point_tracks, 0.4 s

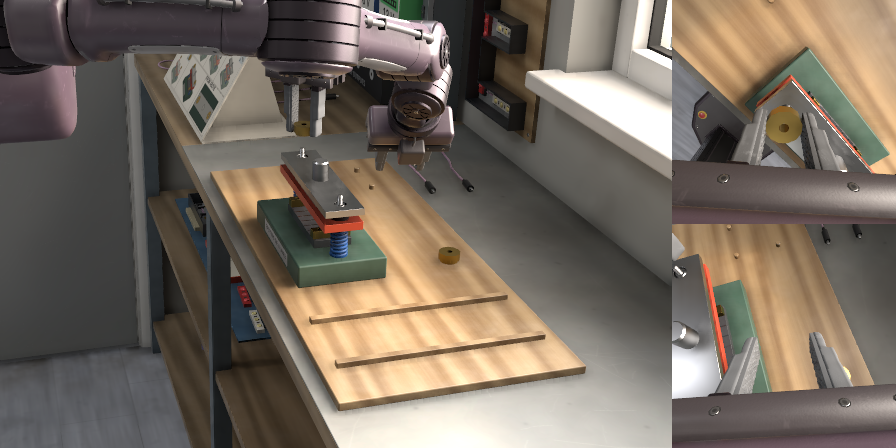R 90 -89 1508, -8 39 92, 100 -1 9, 46. L -48 -149 1613, -3 91 42, 88 23 -42, 30. Base. Camera 698, 3 -91 -41
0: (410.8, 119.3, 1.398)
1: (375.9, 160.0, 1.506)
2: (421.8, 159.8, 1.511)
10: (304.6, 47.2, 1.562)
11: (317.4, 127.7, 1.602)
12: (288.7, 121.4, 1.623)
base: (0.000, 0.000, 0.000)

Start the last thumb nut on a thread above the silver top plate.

0: (425.4, 145.4, 1.407)
1: (406.0, 183.1, 1.521)
2: (451.8, 187.9, 1.509)
10: (302.2, 55.2, 1.559)
11: (306.2, 133.9, 1.605)
12: (294.7, 131.5, 1.613)
